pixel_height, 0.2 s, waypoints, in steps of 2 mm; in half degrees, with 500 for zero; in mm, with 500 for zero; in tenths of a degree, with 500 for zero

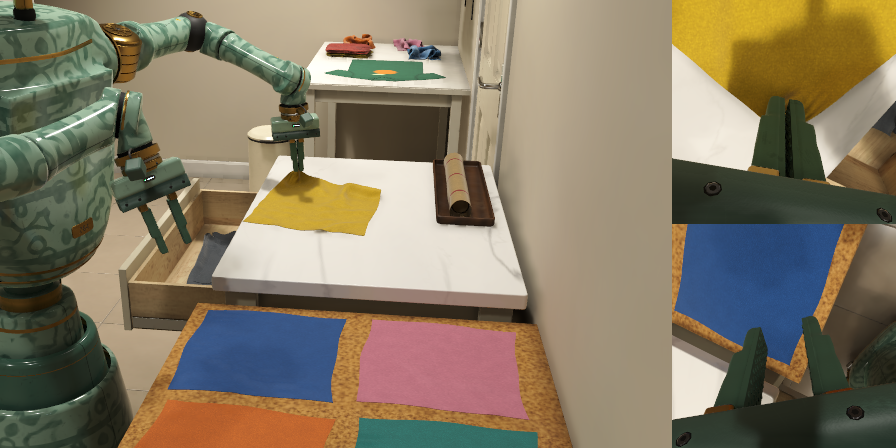R -246 489 1100, 35 93 -13, -86 27 -43, 28. L -81 580 1762, 7 100 0, -98 7 -17, 2. Base. Camera 1461, 1 38 92, 100 -2 0

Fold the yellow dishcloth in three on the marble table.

R173240486 L298168440500502500502 B496514506
